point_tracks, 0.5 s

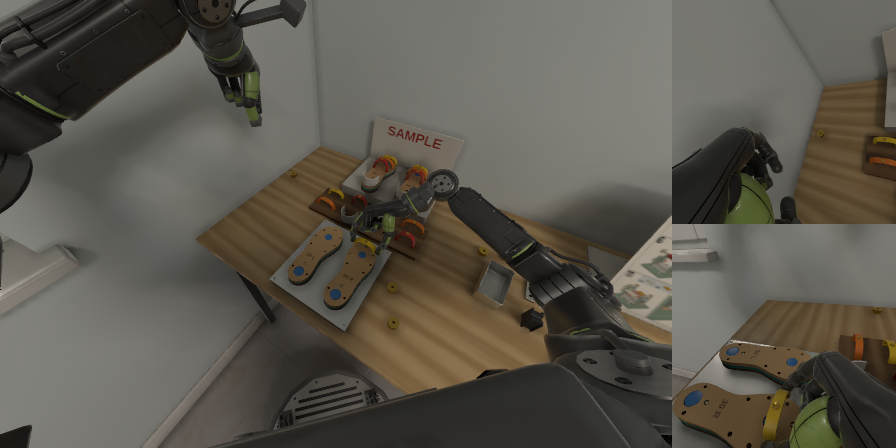R 76 49 572, -35 91 23, -84 -42 36, 38, tips 15 11 124, 15 82 125, 7 45 62, -10 43 56, -22 42 51. L -154 -206 447, 0 66 75, 19 74 -65, 16, tips 17 -25 106, 17 -69 107, 6 -44 74, -10 -40 66, -21 -39 59. Base. Head -11 49. Camera 533, 0 -66 -75
0: (383.8, 198.6, 0.545)
1: (375.1, 247.5, 0.562)
2: (355.1, 237.4, 0.583)
3: (0.015, 0.011, 0.124)
4: (0.015, 0.082, 0.125)
5: (0.007, 0.045, 0.062)
6: (-0.010, 0.043, 0.056)
7: (-0.022, 0.042, 0.051)
10: (238.6, 43.9, 0.357)
11: (257.5, 123.7, 0.436)
12: (258.0, 115.8, 0.459)
13: (0.017, -0.025, 0.106)
14: (0.017, -0.069, 0.107)
15: (0.006, -0.044, 0.074)
16: (-0.010, -0.040, 0.066)
17: (-0.021, -0.039, 0.059)
base: (0.000, 0.000, 0.000)
head: (-0.198, 0.851)

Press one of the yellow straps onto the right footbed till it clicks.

0: (381.9, 201.2, 0.559)
1: (371.9, 248.1, 0.575)
2: (357.4, 241.0, 0.592)
3: (0.016, 0.022, 0.124)
4: (0.016, 0.070, 0.125)
7: (-0.021, 0.041, 0.052)
10: (238.6, 43.9, 0.357)
11: (257.6, 123.7, 0.436)
12: (258.1, 115.8, 0.459)
13: (0.016, -0.025, 0.106)
15: (0.006, -0.043, 0.075)
17: (-0.021, -0.039, 0.060)
